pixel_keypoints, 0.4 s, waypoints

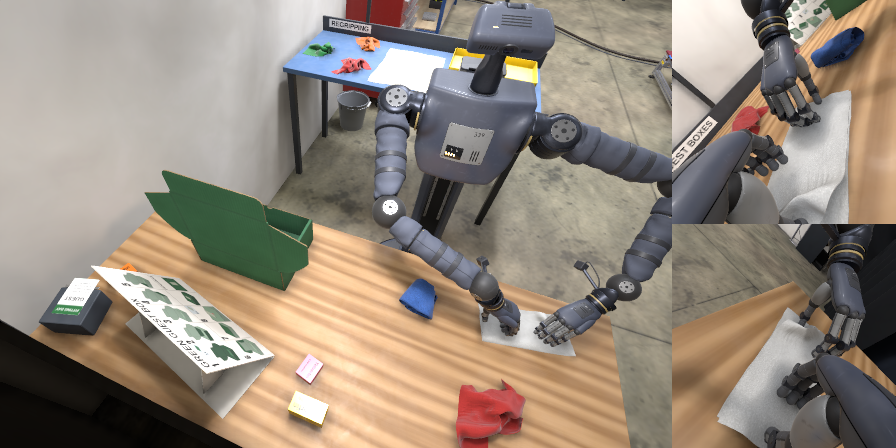R 479 291 1008, -3 65 76, 98 15 -9, 34, tips 15 22 124, 21 72 125, 4 71 125, -12 72 122, -28 74 109. L 625 310 984, -24 70 67, 88 -13 46, 64, tips 15 -7 125, 21 -86 125, 4 -86 125, -13 -86 122, -27 -89 109. Base. Camera 962, 2 -65 -76

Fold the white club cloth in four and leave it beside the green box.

R672615504644640505665646504t498500500i500500500m500501500r500500500l500500500 L740620504719647506701659502t500500500i500500500m500500501r500500500l500500500 B500500500
